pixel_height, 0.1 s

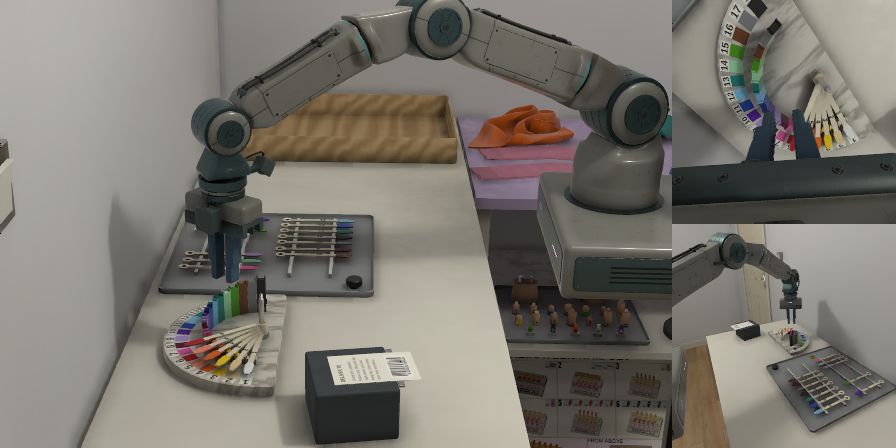R -161 687 1513, -1 100 0, 82 1 -57, 17. Base. Camera 806, 0 37 93, 100 0 0

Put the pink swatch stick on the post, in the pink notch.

R222259117500455499500 B500500500
